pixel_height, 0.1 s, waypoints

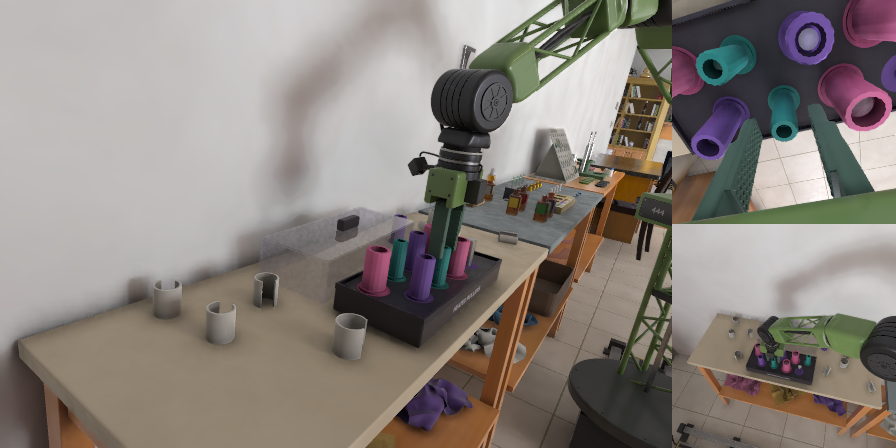R 202 233 678, 1 100 0, 60 0 80, 45. Base. Camera 332, 3 29 96, 99 -11 0

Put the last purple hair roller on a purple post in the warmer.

R441228132500500501500 B500500500
